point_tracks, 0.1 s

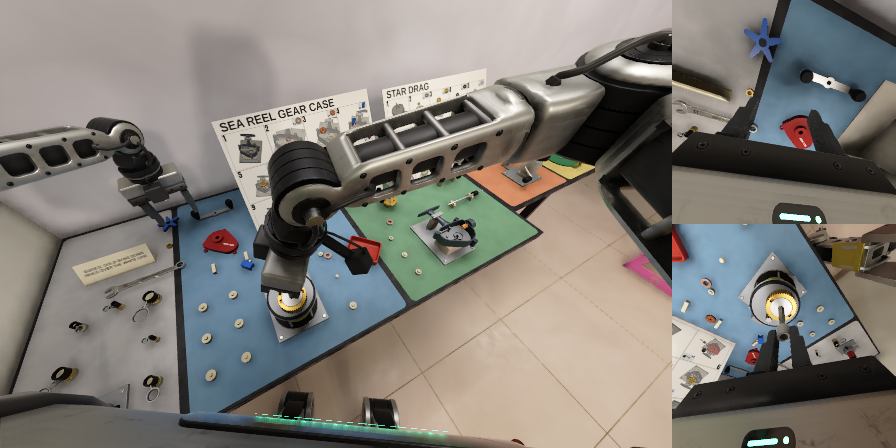R -83 89 364, -26 60 76, -9 76 -64, 17. L -407 -28 575, 0 65 76, 82 -44 36, 69. Base. Head 4 50. Camera 1306, 0 -64 -77
0: (292.8, 237.1, 0.274)
1: (286.7, 267.9, 0.376)
2: (281.3, 288.7, 0.353)
10: (146.4, 174.3, 0.484)
11: (194.8, 205.2, 0.592)
12: (157.1, 219.7, 0.559)
base: (0.000, 0.000, 0.000)
head: (0.071, 0.874)

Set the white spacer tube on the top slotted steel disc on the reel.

0: (293.2, 236.8, 0.273)
1: (285.8, 272.2, 0.370)
2: (282.8, 283.6, 0.358)
10: (136.3, 175.6, 0.506)
11: (184.7, 204.9, 0.615)
12: (147.9, 218.9, 0.582)
